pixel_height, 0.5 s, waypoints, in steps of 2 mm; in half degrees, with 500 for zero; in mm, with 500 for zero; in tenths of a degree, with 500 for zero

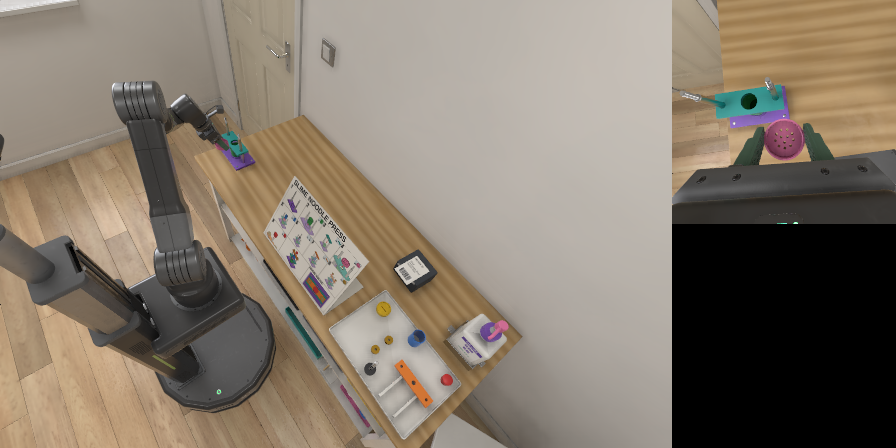R -363 982 1028, 35 90 24, 55 0 -83, 53. Base. Camera 1928, 9 83 55, 99 -11 0

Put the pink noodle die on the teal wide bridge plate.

R226136451500499501490 B500500500
